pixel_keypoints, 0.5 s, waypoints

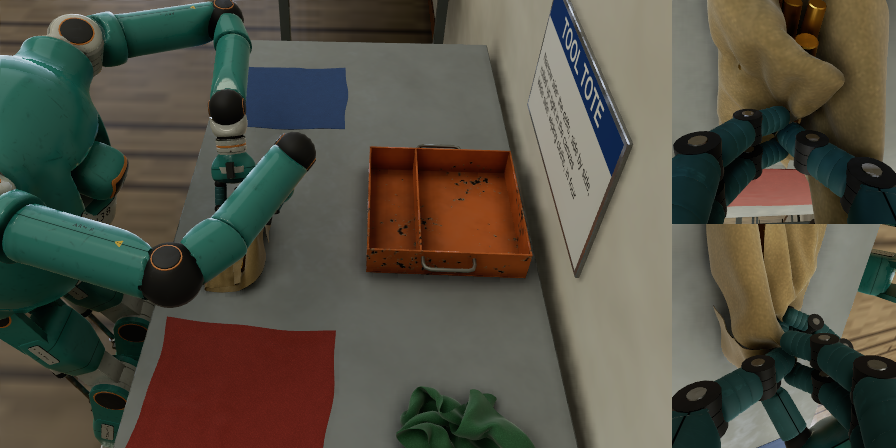R -167 -25 1295, -42 40 82, -91 -22 -36, 0, tips 0 -2 144, 12 6 146, -12 7 145. L -196 -1 1350, 7 96 26, 100 -6 -6, 0, tips 0 4 146, 12 -5 147, -12 -4 147. Base. Camera 1022, 0 -70 -71

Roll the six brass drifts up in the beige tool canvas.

R432432495419475496406471495t500527481i500477487m500479488 L396411498409497498396498498t500468478i500525485m500524486 B500500500
